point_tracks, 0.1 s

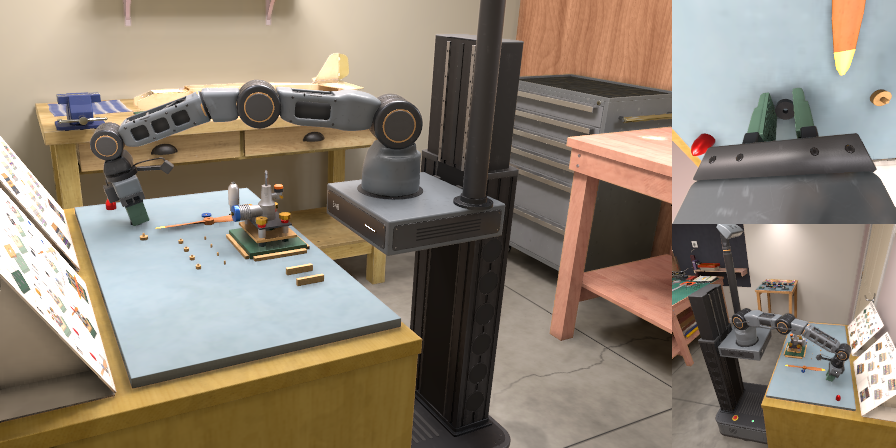R -460 -18 1516, 21 87 44, 43 32 -84, 23. Base. Camera 550, 2 -94 -34
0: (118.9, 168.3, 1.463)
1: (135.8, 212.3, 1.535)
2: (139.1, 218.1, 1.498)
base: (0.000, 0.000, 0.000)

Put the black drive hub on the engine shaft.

0: (119.1, 162.0, 1.457)
1: (137.0, 207.9, 1.519)
2: (138.5, 210.5, 1.502)
